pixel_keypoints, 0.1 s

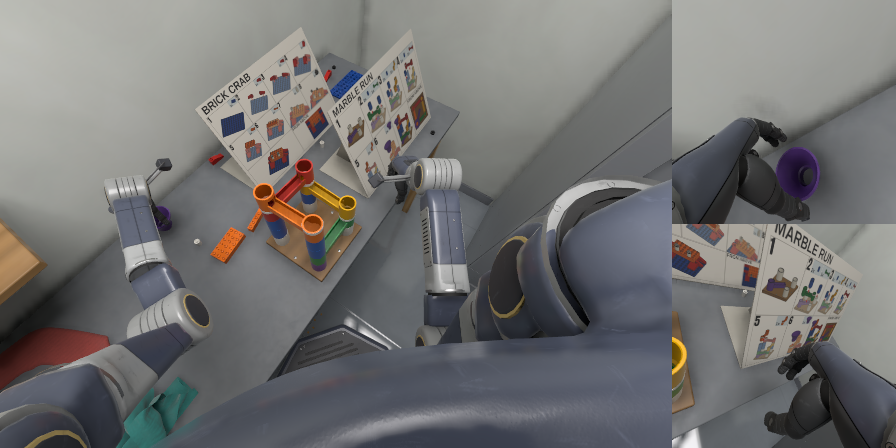R 157 -92 760, 0 45 90, -8 -89 44, 52, tips 15 13 125, 24 80 126, 6 80 126, -10 40 66, -22 40 59. L -507 -30 801, 0 45 90, 88 43 -22, 86, tips 15 4 125, 23 -97 126, 6 -97 125, -10 -41 66, -21 -39 60. Base. Camera 785, 0 -45 -90

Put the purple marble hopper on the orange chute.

R569401500561465498557427502t500500500i500501500m500500500r500501499l500500499 L291452521332498520306475517t500497499i500503499m500505500r500500500l500500500 B500500500
